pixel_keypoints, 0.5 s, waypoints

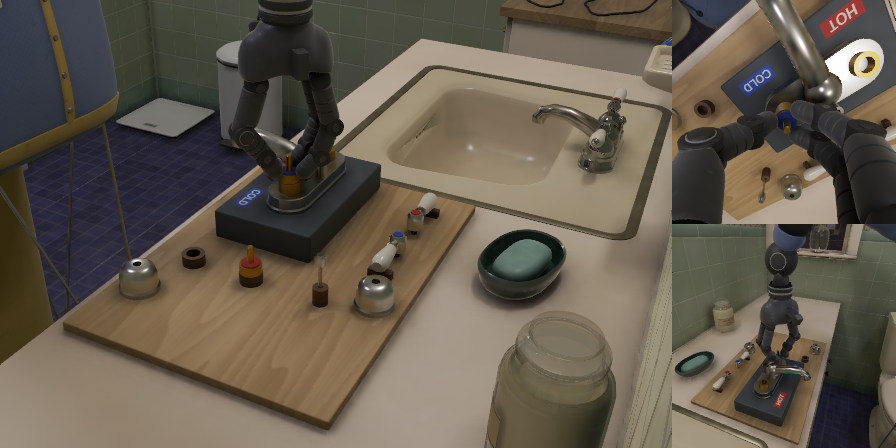R -60 -77 957, -3 85 52, 90 -21 39, 12, tips 0 -18 176, 15 16 178, -15 16 178. Camera 543, 3 -86 -52

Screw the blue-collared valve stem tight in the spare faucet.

R450256493443406486459390501t500500500i500500499m500501500
